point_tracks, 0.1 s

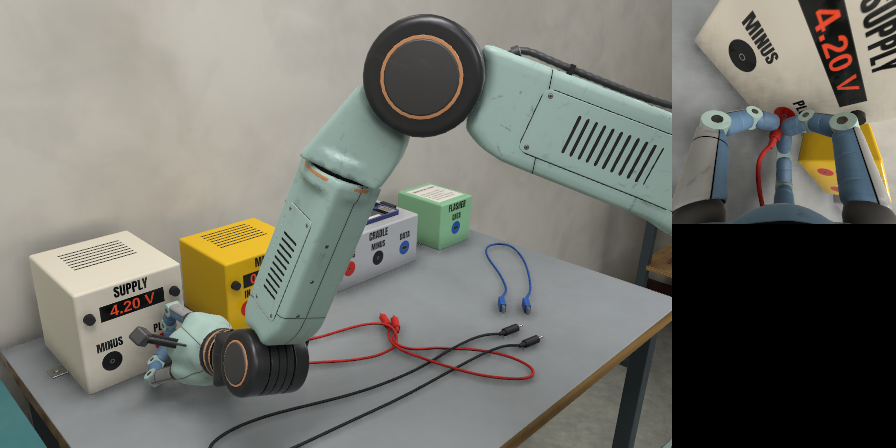R -235 166 881, -63 6 78, 54 -68 49, 6, tips 0 -14 132, 5 3 128, -12 7 132. Base. Camera 514, 0 -93 -36
0: (207.9, 349.2, 0.788)
1: (161.5, 348.7, 0.875)
2: (174.3, 334.1, 0.888)
3: (0.000, -0.014, 0.132)
4: (0.005, 0.003, 0.128)
5: (-0.012, 0.007, 0.132)
base: (0.000, 0.000, 0.000)

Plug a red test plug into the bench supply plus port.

0: (211.0, 352.4, 0.784)
1: (163.4, 351.4, 0.870)
2: (177.1, 335.7, 0.884)
3: (0.000, -0.016, 0.132)
4: (0.007, 0.004, 0.128)
5: (-0.014, 0.008, 0.132)
